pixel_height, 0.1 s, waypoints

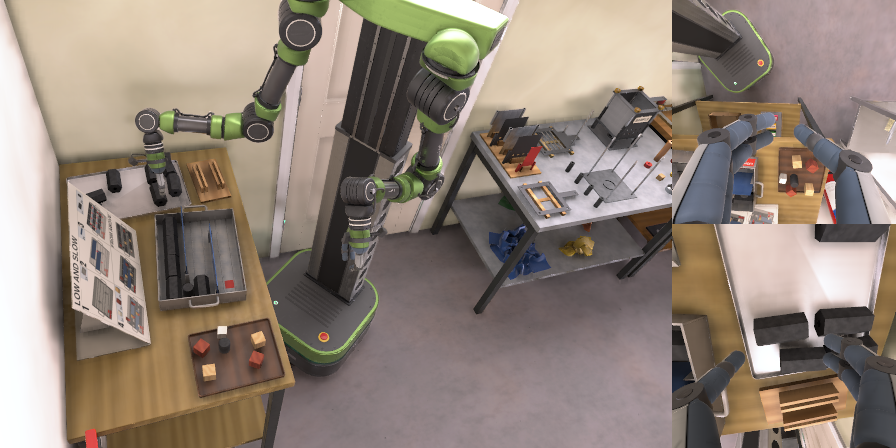R -401 1386 1296, -4 99 11, -39 -12 91, 86, tips 0 -52 145, 12 51 147, -12 51 147. L 237 1221 905, 0 100 0, 26 0 -96, 21, tips 0 20 146, 12 -18 146, -12 -19 147. Base. Camera 1484, 12 76 64, 99 -16 0

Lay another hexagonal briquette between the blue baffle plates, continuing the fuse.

R157185071498501500499t500499500i500500500m500500500 L350260263500501501499i500500500m500500500 B500500500
